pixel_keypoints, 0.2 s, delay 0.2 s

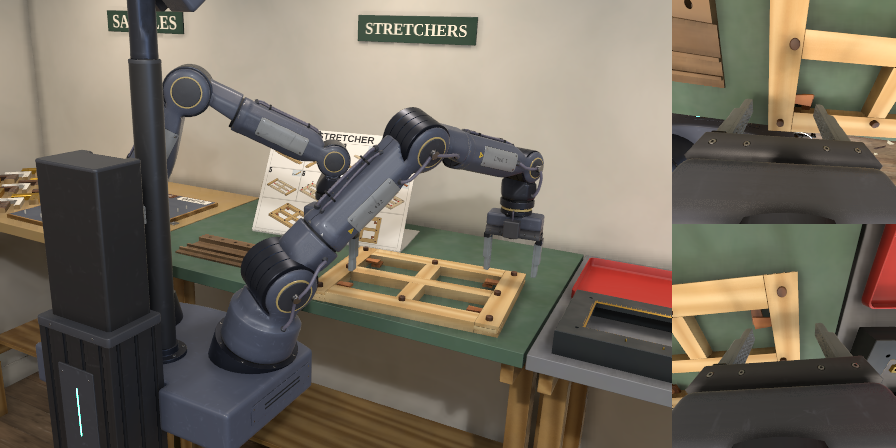R 373 92 1416, -2 96 29, 91 14 -40, 88. L -11 79 1416, -2 95 30, 91 14 -40, 88. Base. Camera 560, 2 -95 -30

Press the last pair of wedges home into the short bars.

R708460453675537455729550454 L470418506492504506448493505 B500500500
